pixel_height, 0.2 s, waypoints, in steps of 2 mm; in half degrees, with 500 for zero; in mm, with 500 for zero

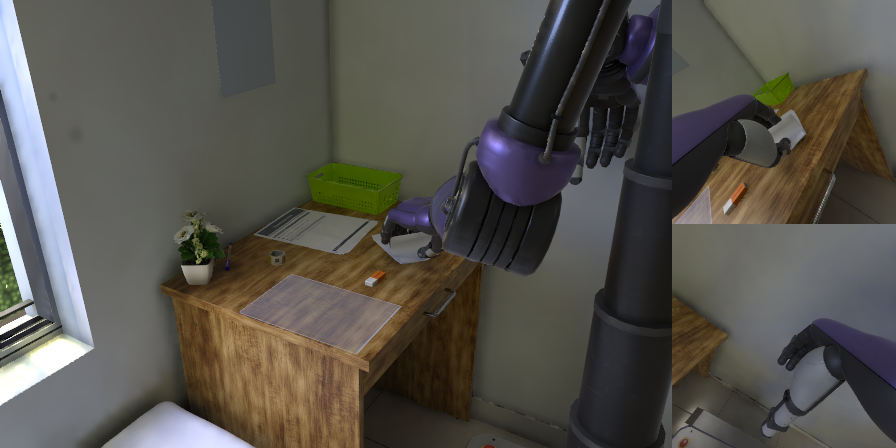R 547 429 1271, 0 100 0, 52 0 86, 118, tips 16 -21 214, 37 123 219, 7 123 219, -22 124 213, -48 128 191. L 202 687 1304, -8 95 30, 34 31 -89, 26, tips 34 -98 205, 37 -150 219, 7 -150 219, -22 -151 213, -48 -155 191. Camera 1445, -1 41 91, 100 2 0

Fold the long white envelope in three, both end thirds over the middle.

R579160508500500500500t500500500i500501500m500500500l500500500 L422262374509500505504t500504502i500500500m500500500r500500500l500500500
